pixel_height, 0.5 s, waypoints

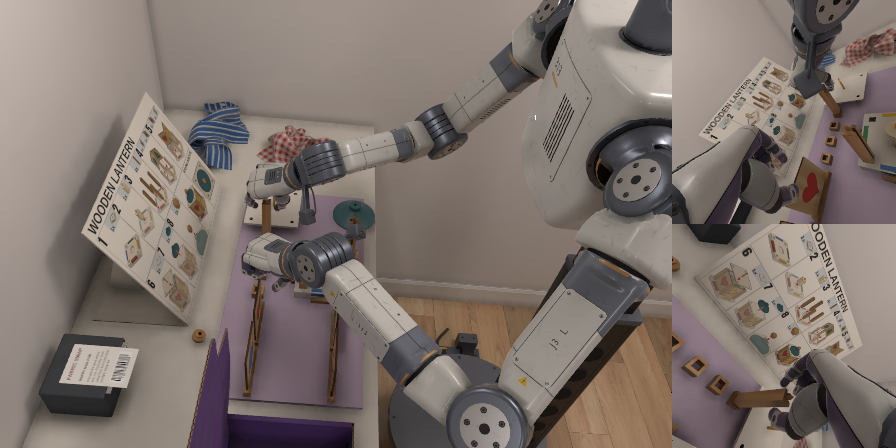R -79 866 872, -4 93 38, -100 -6 3, 20, tips 15 23 124, 15 70 125, 6 44 74, -10 40 66, -22 39 59. L -56 826 649, -16 98 8, 69 17 -70, 19, tips 15 -23 125, 15 -71 125, 7 -43 74, -10 -40 66, -22 -39 59. Base. Camera 997, 6 72 69, 100 -8 0

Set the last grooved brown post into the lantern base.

R265204130500500500494t500504500i500495500m500500500l500500500 L267275171500500500501t500500500i500500500m500500500r500500500l500500500 B500500500
